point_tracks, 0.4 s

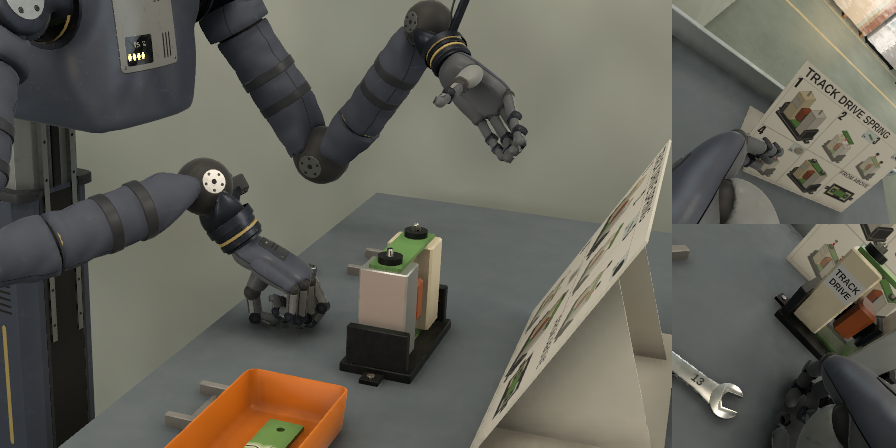R -66 140 1434, -3 95 32, 99 8 -14, 12, tips 17 28 106, 17 66 107, 7 43 74, -10 40 66, -22 39 59. L 190 -136 1438, -22 60 -77, -88 -46 -10, 96, tips 15 12 123, 21 -106 124, 4 -106 125, -13 -107 122, -28 -104 102. Base. Camera 585, 3 -95 -32
0: (285.8, 243.7, 1.396)
1: (273.1, 328.2, 1.436)
2: (296.6, 330.4, 1.432)
3: (0.017, 0.028, 0.106)
4: (0.017, 0.066, 0.107)
5: (0.007, 0.043, 0.074)
6: (-0.010, 0.040, 0.066)
7: (-0.022, 0.039, 0.059)
10: (489.3, 75.4, 1.530)
11: (440.5, 99.5, 1.432)
12: (516.9, 140.4, 1.443)
13: (0.015, 0.012, 0.123)
14: (0.021, -0.106, 0.124)
15: (0.004, -0.106, 0.125)
16: (-0.013, -0.107, 0.122)
17: (-0.028, -0.104, 0.102)
base: (0.000, 0.000, 0.000)

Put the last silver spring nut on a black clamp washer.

0: (286.0, 244.6, 1.396)
1: (275.9, 329.2, 1.436)
2: (293.9, 330.9, 1.432)
3: (0.017, 0.033, 0.106)
4: (0.018, 0.061, 0.107)
6: (-0.010, 0.040, 0.065)
10: (489.3, 75.3, 1.530)
11: (440.5, 99.4, 1.432)
12: (516.9, 140.3, 1.443)
